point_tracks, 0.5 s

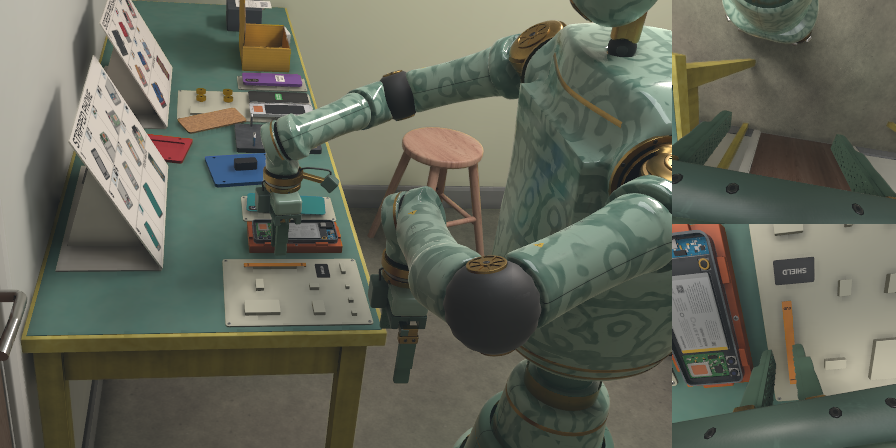R -104 37 1517, -9 86 51, 27 51 -82, 20. L 82 173 1179, -9 86 50, 10 51 -85, 110. Base. Camera 859, 9 -86 -51
0: (281.4, 185.2, 1.456)
1: (275.4, 237.4, 1.533)
2: (280.2, 249.1, 1.500)
10: (404.3, 275.2, 1.119)
11: (401.2, 376.0, 1.124)
12: (386.0, 317.5, 1.235)
base: (0.000, 0.000, 0.000)

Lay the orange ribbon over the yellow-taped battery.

0: (278.4, 196.0, 1.457)
1: (274.1, 247.5, 1.535)
2: (275.9, 259.6, 1.501)
